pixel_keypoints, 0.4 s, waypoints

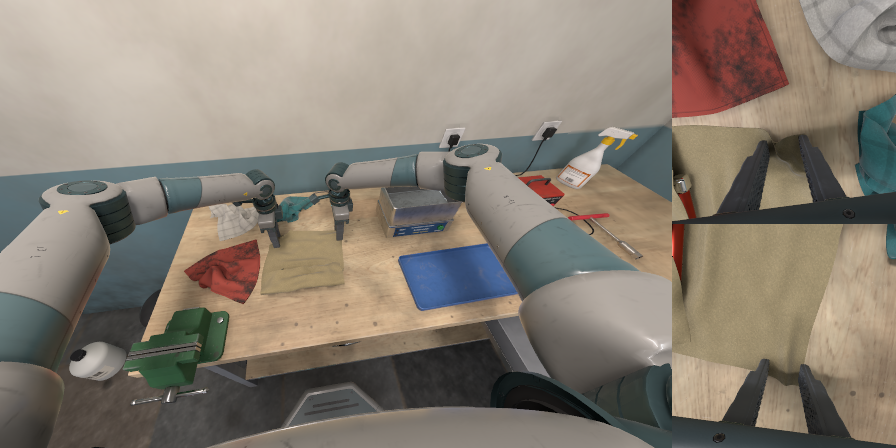R 10 33 863, 0 66 75, -14 -74 66, 39. L -223 58 840, 0 66 75, -15 -74 65, 40. Base. Head -8 48. Camera 1579, 0 -67 -75

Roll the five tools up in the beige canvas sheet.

R502481498503521503500508494 L433492498440517494440532503 B500500500 E501500
